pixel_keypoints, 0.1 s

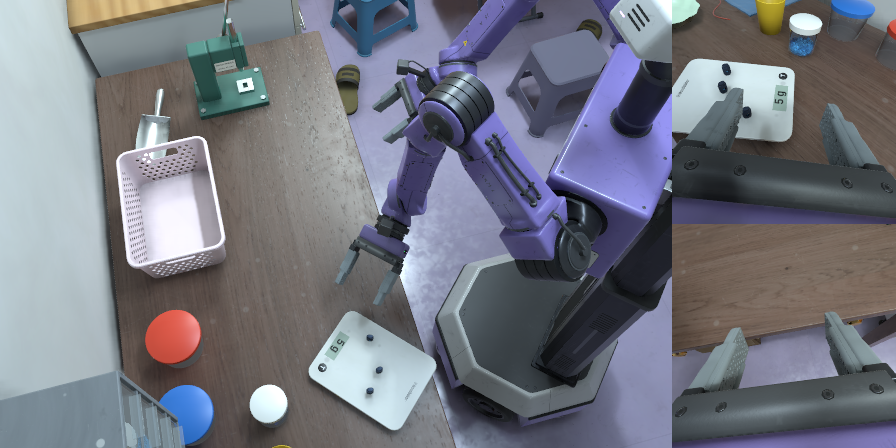R 111 -230 1454, -68 48 55, -23 -85 47, 80. L 48 130 1296, -46 89 1, -82 -43 37, 80. Camera 1322, -4 -47 -88

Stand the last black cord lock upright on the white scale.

R588299500 L546491493495545502532586497
